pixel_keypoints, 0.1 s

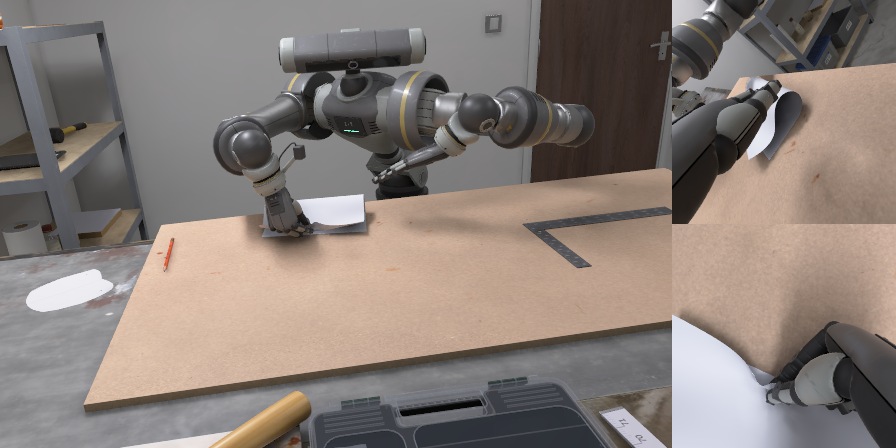R -57 9 1132, 49 37 79, 4 89 -45, 0, tips 12 34 106, 15 43 106, 5 38 53, -8 36 47, -18 35 43. L 166 -63 1132, -7 93 35, 93 19 -32, 25, tips 46 -88 62, 23 -121 81, 4 -129 86, -15 -122 82, -34 -105 70. Camera 444, -7 -93 -37

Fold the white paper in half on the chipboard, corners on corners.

R438472501471500501472513501t501518494i502485494m500500500r500500500l501499501 L587367500590457501569451500t500500500i500500501m500500499r500500500l500500500
